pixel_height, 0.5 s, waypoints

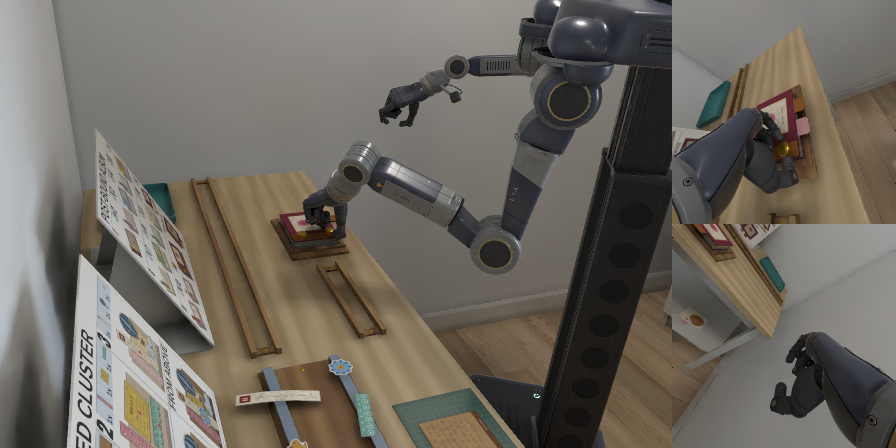R 184 498 1656, -28 93 24, -93 -20 -32, 20, tips 16 23 106, 17 72 107, 6 44 74, -10 40 66, -21 39 59. L 9 607 1176, 1 100 0, 59 -1 -81, 16, tips 18 -25 106, 17 -68 108, 6 -45 65, -10 -42 57, -22 -41 51. Base. Camera 639, 2 44 90, 100 -4 0

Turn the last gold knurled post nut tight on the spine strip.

R392125141500500500499t500500500i500500500m500500500r500500500l500499500 L328234032499385501499t500500500i500500500m500501509r500503508l501502506 B500500500
